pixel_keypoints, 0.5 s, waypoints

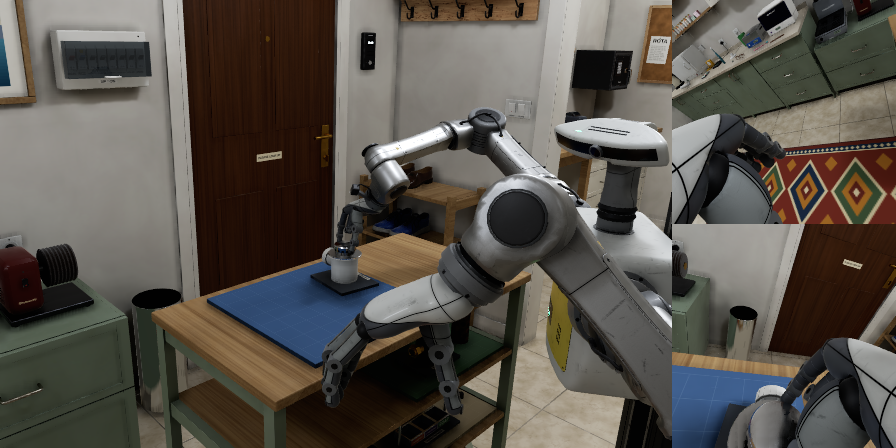R 23 51 1568, -29 94 18, -35 -29 89, 40, tips 12 10 134, 17 83 135, 7 49 67, -11 47 60. L 63 176 616, -2 95 30, 98 8 -19, 104, tips 9 10 133, 25 -112 135, 7 -113 135, -11 -113 131. Camera 1511, 2 -95 -30

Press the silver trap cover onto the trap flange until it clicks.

R515452517507519514498508520t499494500i500512500m500498510r500497509 L564591500
